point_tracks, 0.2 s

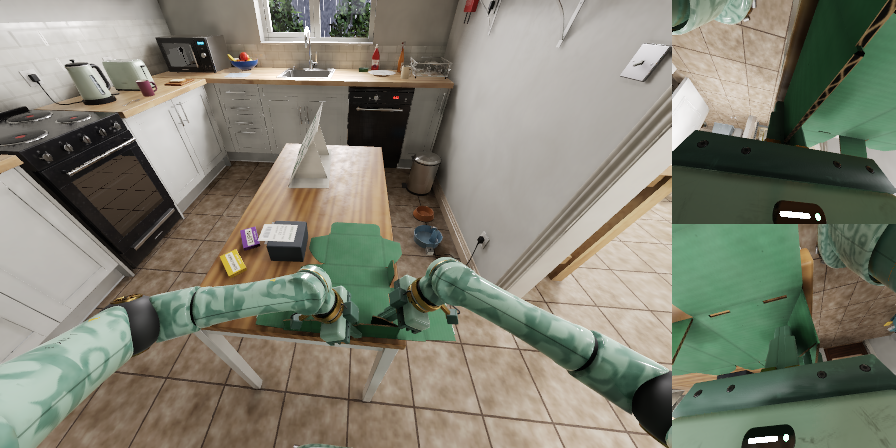R 119 235 562, -49 61 62, -10 68 -73, 0. L 50 263 550, 50 66 56, 8 -68 73, 3. Base. Camera 596, 0 -73 -68
0: (417.1, 297.6, 0.487)
1: (382.3, 312.8, 0.569)
2: (382.7, 320.6, 0.554)
10: (330.4, 308.5, 0.482)
11: (355.4, 325.5, 0.558)
12: (355.3, 335.1, 0.541)
base: (0.000, 0.000, 0.000)

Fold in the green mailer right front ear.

0: (414.0, 301.5, 0.481)
1: (379.2, 316.2, 0.563)
2: (379.6, 324.2, 0.548)
10: (330.3, 308.9, 0.484)
11: (355.2, 326.8, 0.559)
12: (355.0, 335.1, 0.544)
